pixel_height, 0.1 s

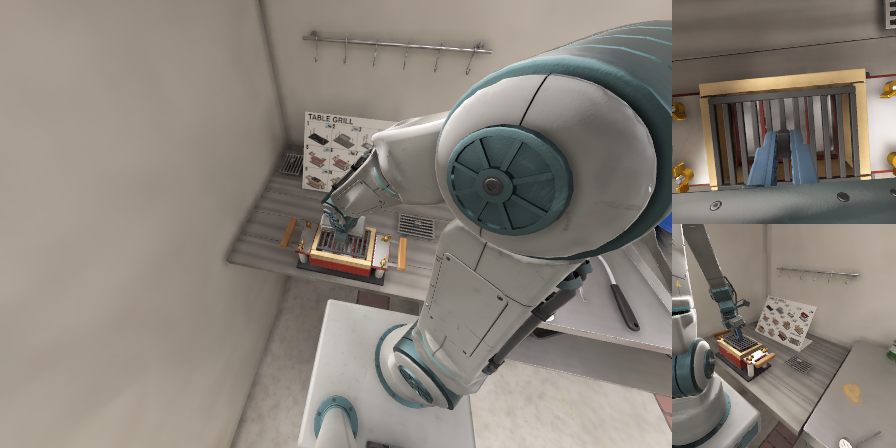R 25 568 354, 5 97 25, 98 1 -22, 12. Base. Camera 719, 0 82 57, 100 0 0

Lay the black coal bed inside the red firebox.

R343236143501498500488 B500500500
